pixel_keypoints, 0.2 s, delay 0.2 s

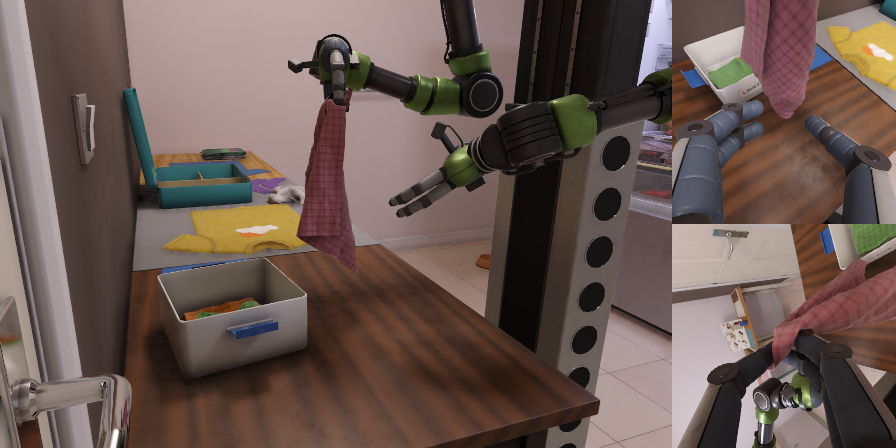R 4 -210 837, 6 78 -62, -5 62 78, 0, tips 0 -5 145, 12 2 147, -12 2 146. L 118 -39 849, -79 48 38, 28 -27 92, 41, tips 0 30 146, 12 -28 147, -12 -28 147. Base. Camera 425, 1 -96 -28

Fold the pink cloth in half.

R497255500t500529482i500476485m500479487 L628410500569459503564471497t500500500i500500500m500499500 B500500500
